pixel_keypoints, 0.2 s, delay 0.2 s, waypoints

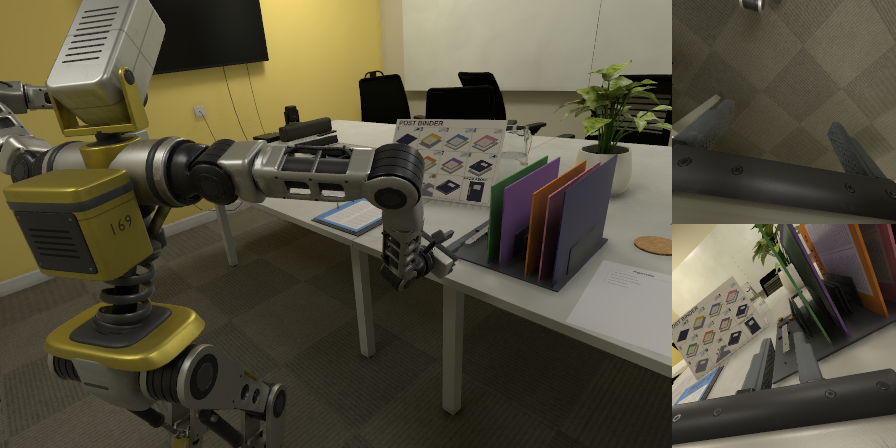R 287 37 955, 75 -32 58, 65 56 -52, 24. L -583 -151 1168, 11 91 40, -95 -3 32, 110. Base. Camera 548, -10 -91 -40

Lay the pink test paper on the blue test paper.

R627573418649535427666548418 L290362499 B500500500
